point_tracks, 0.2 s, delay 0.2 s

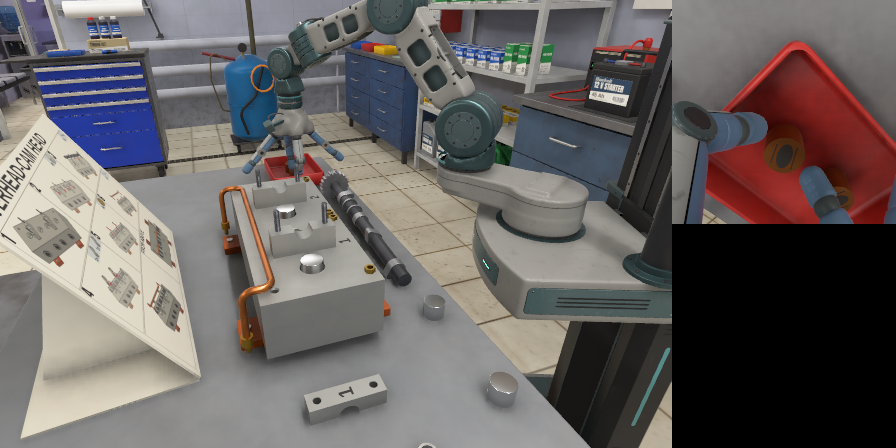R -107 -145 1090, 2 88 47, -32 -44 84, 42, tips 0 -30 158, 124 0 138, 0 31 158, -124 0 138. Base. Camera 413, -3 -88 -47
0: (290.8, 121.7, 1.034)
1: (297.0, 171.5, 1.064)
2: (291.4, 163.7, 1.117)
3: (0.000, -0.030, 0.158)
4: (0.124, 0.000, 0.138)
5: (0.000, 0.031, 0.158)
6: (-0.124, 0.000, 0.138)
base: (0.000, 0.000, 0.000)

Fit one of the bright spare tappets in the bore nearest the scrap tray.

0: (291.3, 99.5, 0.994)
1: (297.8, 151.8, 1.025)
2: (291.7, 144.7, 1.077)
5: (0.000, 0.031, 0.157)
